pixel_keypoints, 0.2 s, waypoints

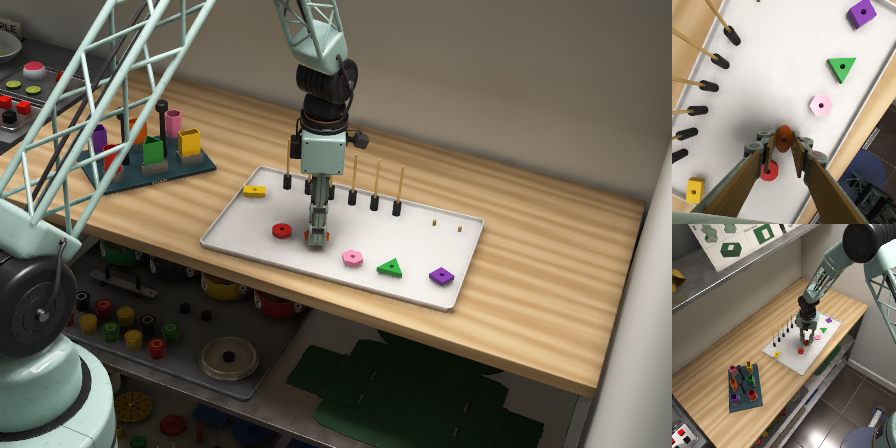R -37 9 1891, -6 81 58, 2 58 -82, 30. Base. Camera 1987, 7 -82 -57

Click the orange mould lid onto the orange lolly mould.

R479401491475473485476482498 B500500500
